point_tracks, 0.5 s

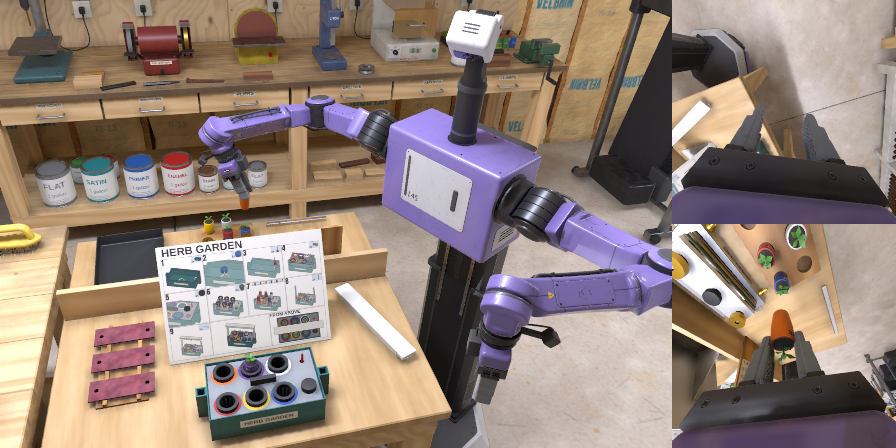R -275 -97 1729, 33 78 53, 9 -58 81, 30. L 273 293 1047, -4 81 59, -27 56 -79, 54. Base. Camera 1152, 4 -81 -59
0: (227.8, 157.9, 1.666)
1: (242.9, 195.7, 1.709)
2: (246.5, 186.8, 1.749)
10: (496.6, 336.9, 0.977)
11: (482.0, 398.1, 1.018)
12: (484.5, 366.7, 1.076)
base: (0.000, 0.000, 0.000)

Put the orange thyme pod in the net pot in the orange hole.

0: (234.6, 149.4, 1.550)
1: (242.9, 193.0, 1.578)
2: (254.6, 186.0, 1.610)
10: (496.7, 336.7, 0.977)
11: (482.1, 398.0, 1.018)
12: (484.6, 366.6, 1.076)
